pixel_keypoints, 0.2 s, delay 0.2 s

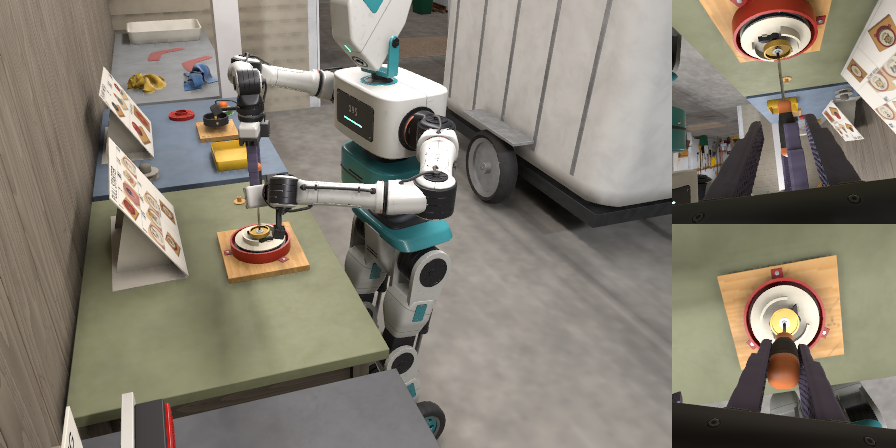R -213 -119 1524, 0 87 50, 1 -50 87, 29. L -173 -67 1408, -26 -1 96, -95 15 -26, 48. Base. Camera 1745, 0 -87 -50

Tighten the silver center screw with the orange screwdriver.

R415369501415433512422431491 L437455500 B500500500
